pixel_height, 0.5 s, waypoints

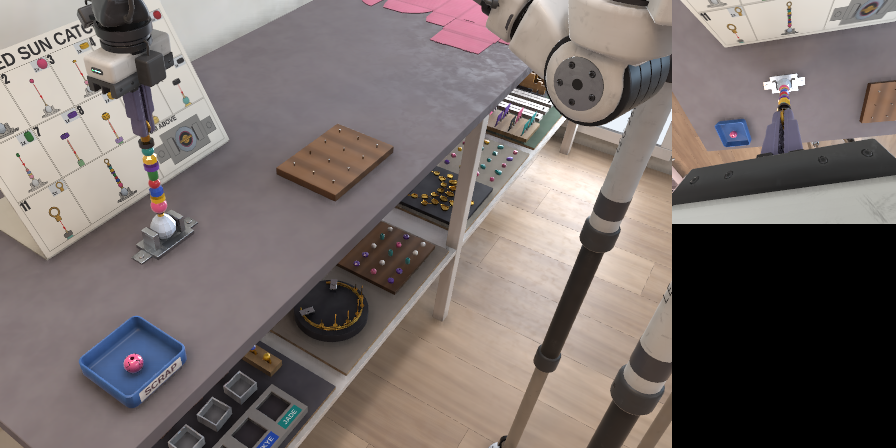R -258 478 765, 0 100 0, 48 0 88, 4. Camera 696, 2 65 76, 100 -3 0

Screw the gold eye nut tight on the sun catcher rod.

R142124217500465499530
